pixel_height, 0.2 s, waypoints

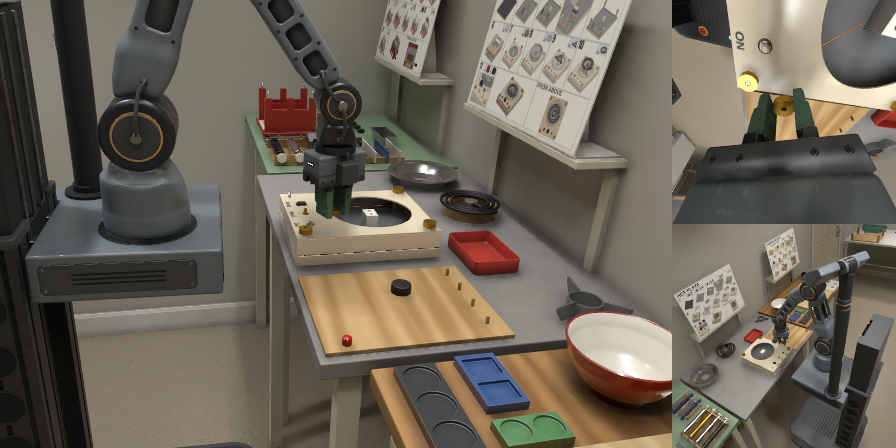R 12 393 984, 0 100 0, 83 0 56, 24. Base. Camera 501, 2 40 92, 100 -5 0

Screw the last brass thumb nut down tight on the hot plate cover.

R319197109501449501476 B500500500
